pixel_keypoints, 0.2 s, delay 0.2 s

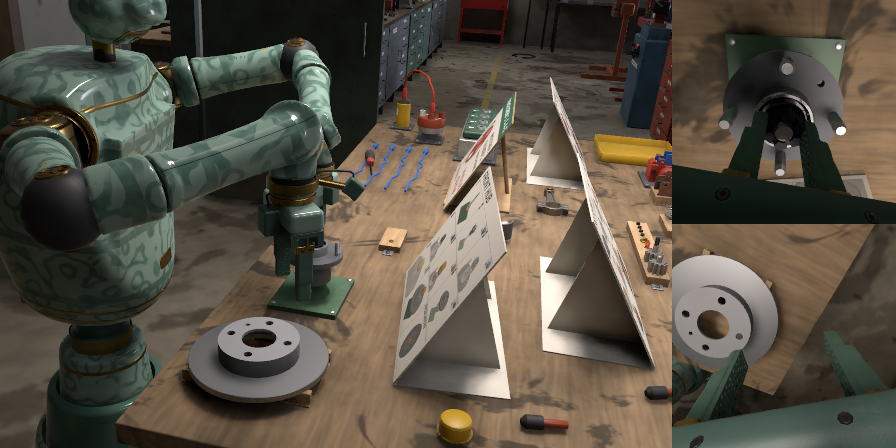R -61 78 949, -2 92 39, 41 36 -84, 70. L -43 23 1345, -3 92 39, 43 -34 83, 30. Base. Camera 684, 4 -92 -39

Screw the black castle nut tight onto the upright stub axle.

R456462500 L479431499484507503471523496 B500500500
